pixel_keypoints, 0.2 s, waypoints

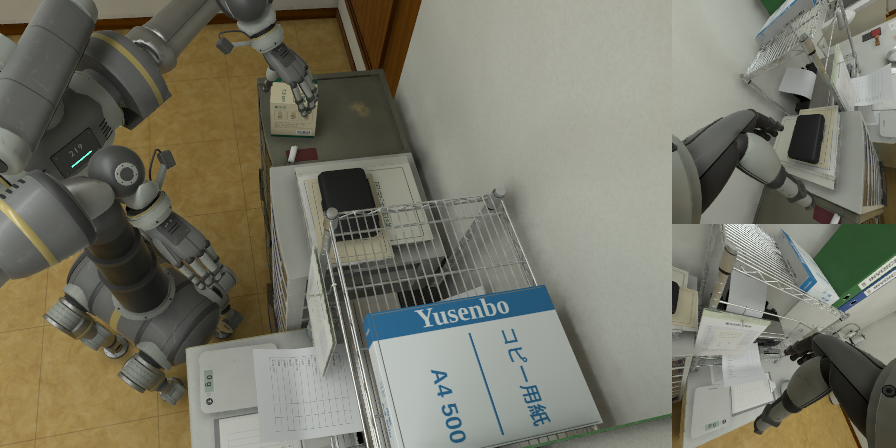R -233 56 834, -10 49 87, 83 52 -20, 81, tips 13 -10 103, 18 89 104, 3 90 105, -11 90 102, -24 88 86. L -102 -251 1017, -10 49 87, -83 -52 20, 81, tips 13 10 103, 18 -89 104, 3 -89 105, -11 -90 102, -24 -88 86. Camera 2171, 10 -49 -87

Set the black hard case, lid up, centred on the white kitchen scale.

R353493516345519516390567515 L453242508431297505472329505
